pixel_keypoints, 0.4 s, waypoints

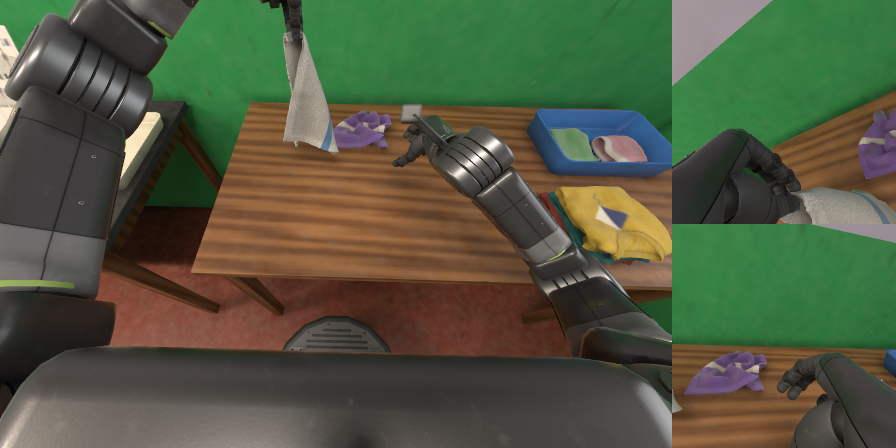R 151 -165 520, -35 7 93, 47 -85 24, 58, tips 15 10 124, 24 83 125, 7 84 125, -10 40 66, -22 39 60. L -76 -362 437, 1 50 87, 21 85 -49, 0, tips 15 -39 126, 24 -52 126, 7 -51 126, -10 -43 56, -22 -42 51. Base. Camera 568, 0 -50 -87

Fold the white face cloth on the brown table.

R592364493540405496564366490t500500500i500500500m500499500r500500499l501500499 L455098504467209503464203502t505460479i495518492m498518490r500500500l501500501 B500500500
